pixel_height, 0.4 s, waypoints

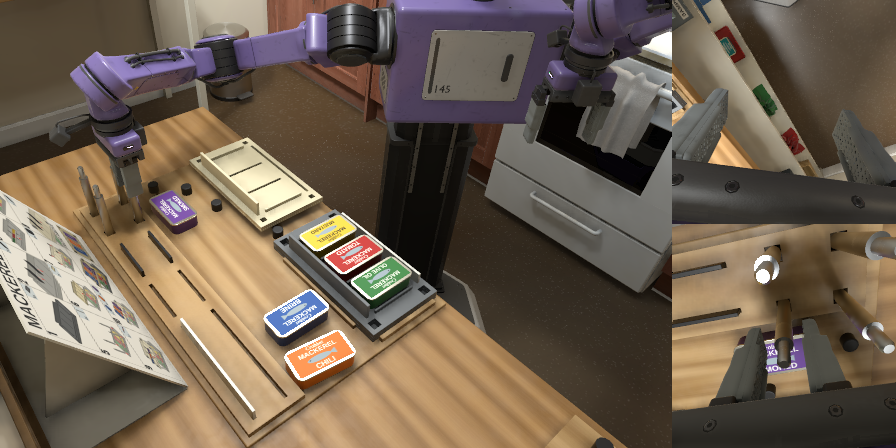R -361 648 818, 0 100 0, -64 0 76, 34. L 403 499 805, 0 100 0, 100 0 4, 94. Base. Camera 757, 3 67 74, 100 -4 0

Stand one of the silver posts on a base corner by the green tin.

R129186100499500501500 L559133258 B500500500
